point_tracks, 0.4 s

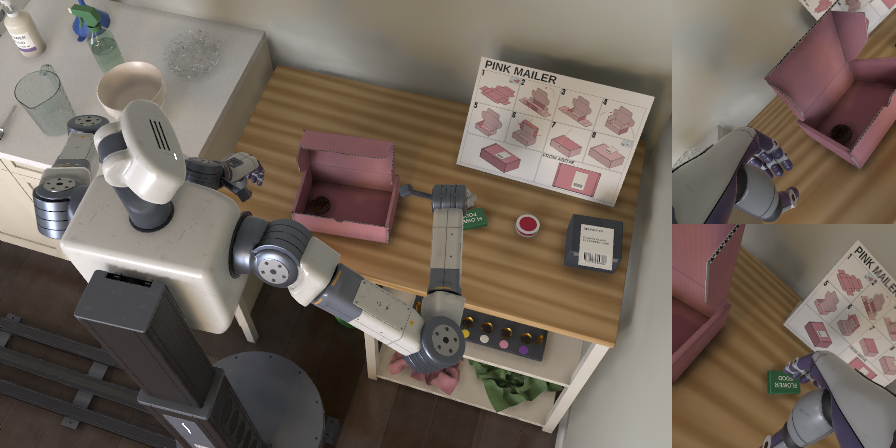R 270 -12 1731, 4 61 79, 35 -75 56, 96, tips 15 -9 124, 21 102 125, 4 102 125, -13 103 122, -28 100 105. L -205 -93 1764, 12 45 89, -53 78 -32, 21, tips 15 -29 124, 21 -65 125, 4 -65 126, -13 -65 121, -28 -68 109. Base. Camera 2399, -7 -52 -85
0: (451.2, 185.3, 1.636)
1: (440.5, 236.1, 1.698)
2: (452.9, 200.4, 1.764)
3: (0.015, -0.009, 0.124)
4: (0.021, 0.102, 0.125)
5: (0.004, 0.102, 0.125)
6: (-0.013, 0.103, 0.122)
7: (-0.028, 0.100, 0.105)
10: (240.2, 159.9, 1.657)
11: (247.2, 191.8, 1.757)
12: (256.6, 179.0, 1.770)
13: (0.015, -0.029, 0.124)
14: (0.021, -0.065, 0.125)
15: (0.004, -0.065, 0.126)
16: (-0.013, -0.065, 0.121)
17: (-0.028, -0.068, 0.109)
base: (0.000, 0.000, 0.000)

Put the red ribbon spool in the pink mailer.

0: (489.9, 181.7, 1.643)
1: (471.0, 228.2, 1.716)
2: (495.8, 197.0, 1.766)
3: (0.015, -0.008, 0.125)
6: (-0.013, 0.103, 0.121)
7: (-0.028, 0.102, 0.104)
10: (240.2, 159.8, 1.658)
11: (247.2, 191.8, 1.757)
12: (256.7, 179.0, 1.771)
13: (0.015, -0.029, 0.125)
14: (0.021, -0.065, 0.126)
